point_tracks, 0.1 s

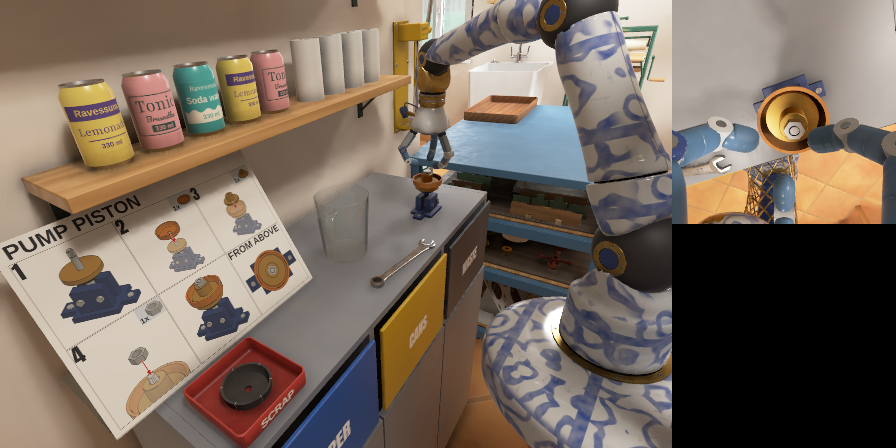R 229 -149 967, 6 85 53, 100 -9 4, 42, tips 0 -30 133, 25 14 133, -25 15 132. Base. Camera 485, -8 -88 -48
0: (429.6, 116.3, 0.903)
1: (413.8, 164.8, 0.966)
2: (438.2, 162.7, 0.968)
3: (0.000, -0.030, 0.133)
4: (0.025, 0.014, 0.133)
5: (-0.025, 0.015, 0.132)
base: (0.000, 0.000, 0.000)

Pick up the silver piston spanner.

0: (430.7, 118.7, 0.883)
1: (412.3, 167.7, 0.946)
2: (437.2, 164.2, 0.958)
3: (0.000, -0.031, 0.133)
4: (0.027, 0.015, 0.133)
5: (-0.027, 0.016, 0.132)
